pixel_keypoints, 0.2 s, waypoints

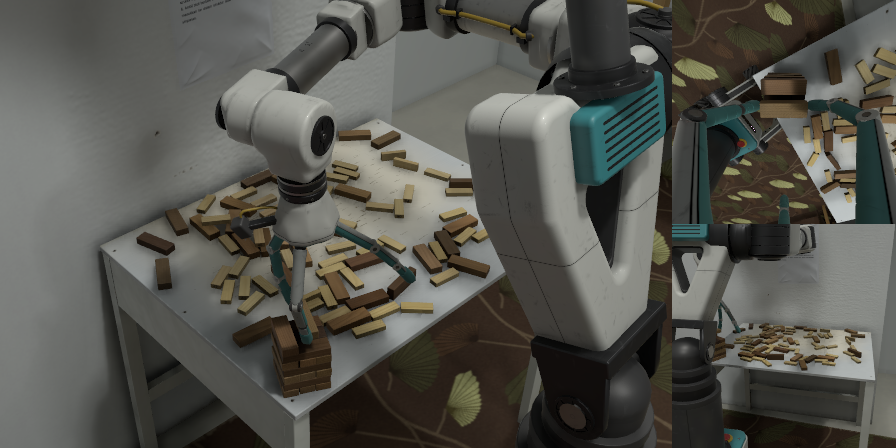R -28 121 1137, 6 80 60, 22 -60 77, 139, tips 0 -45 199, 39 22 199, -119 69 177. Base. Camera 881, 1 -81 -59

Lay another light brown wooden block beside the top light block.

R471544509464700514489593503t500503500i497496499m501499501 B500500500
